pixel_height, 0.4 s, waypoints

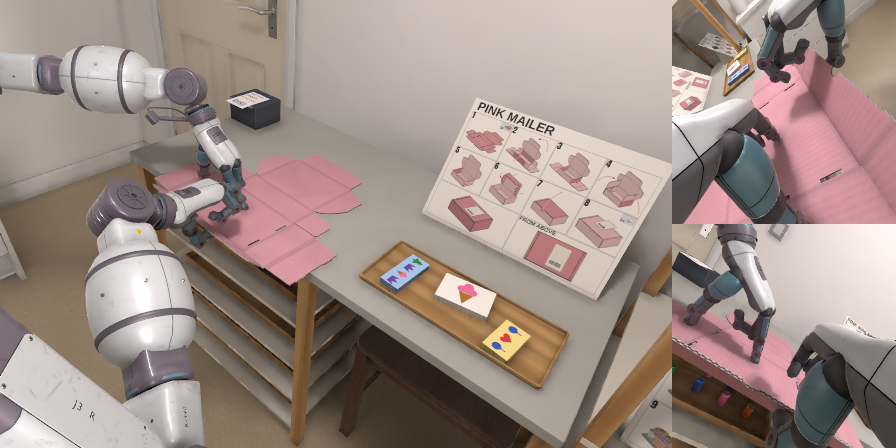R -189 602 765, 31 89 33, 59 -46 66, 31, tips 24 22 135, 24 92 135, 9 54 92. L -218 622 924, 4 100 7, -78 -1 63, 83, tips 24 11 151, 23 -130 153, 9 -54 93. Base. Camera 641, 5 60 80, 100 -9 0

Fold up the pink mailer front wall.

R242208056487500512497t500502498i500500500m500500500 L223195006500501502485t502497500i503502501m500500500 B500500500
